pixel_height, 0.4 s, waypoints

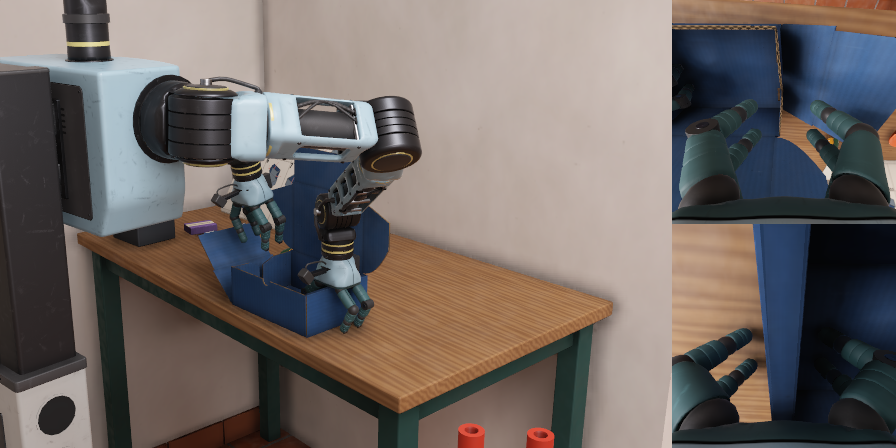R 2 605 1424, -1 100 1, -70 -1 71, 63, tips 19 -38 120, 19 41 121, -19 41 121, -19 -37 120. L -154 486 1589, 15 98 14, -69 0 73, 54, tips 18 35 131, 19 -35 131, -19 -34 131, -19 35 131. Base. Camera 611, 0 28 96, 100 0 0

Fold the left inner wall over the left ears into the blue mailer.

R336324002498500499496t500500500i500496500m500495499r500500500 L260236125500500500501t500501500i500499500m500499500r500501500 B500500500
